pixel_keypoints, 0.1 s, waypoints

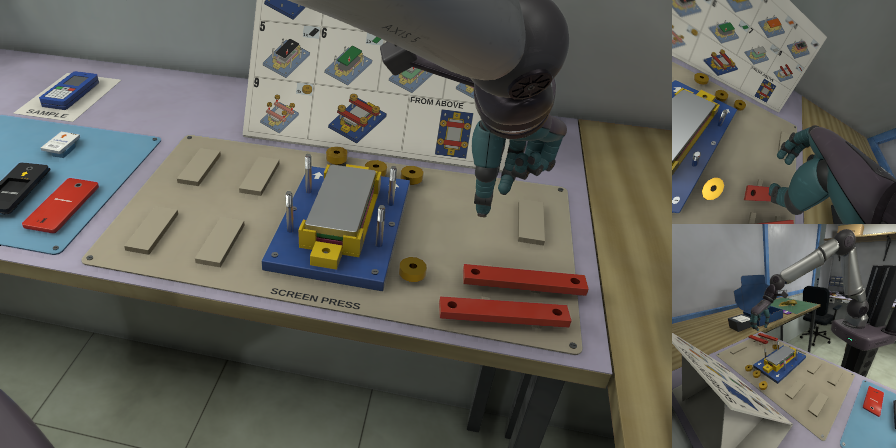R 167 -34 670, -1 79 61, 46 -54 70, 35, tips 15 22 124, 24 72 125, 6 72 125, -10 40 66, -22 39 60. Camera 503, 2 -78 -62

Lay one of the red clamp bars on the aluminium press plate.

R724374505698544500696494511t500499500i500500500m500500500r500500500l500500500
